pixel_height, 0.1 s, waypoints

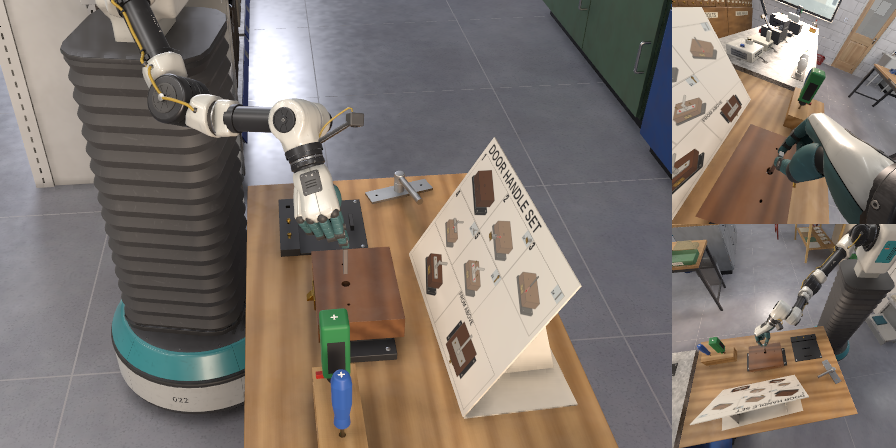R 1 837 1076, 34 94 -2, 2 -3 -100, 0, tips 15 39 124, 16 57 125, 6 45 63, -10 43 56, -22 42 51. Base. Camera 1010, -1 60 80, 100 1 0

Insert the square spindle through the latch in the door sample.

R345247157499500500501t501510496i502490497m500500500r500500500l501499501 B500500500
